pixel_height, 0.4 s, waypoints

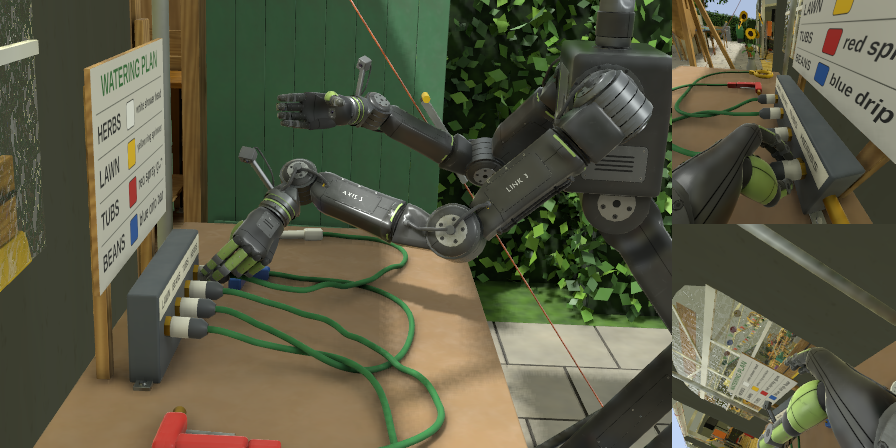R -41 290 1825, -14 -16 -98, -99 3 14, 96, tips 15 -12 123, 21 106 124, 4 106 125, -13 107 122, -28 104 102. L -192 522 1466, -69 72 -3, -4 1 100, 20, tips 8 -29 124, 24 -62 125, 8 -65 126, -10 -43 56, -22 -42 51. Camera 600, 1 28 96, 100 -3 0

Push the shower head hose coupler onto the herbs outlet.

R310101310 L211269078500500499520t508510501i500487500m498490499r500502507l501502507
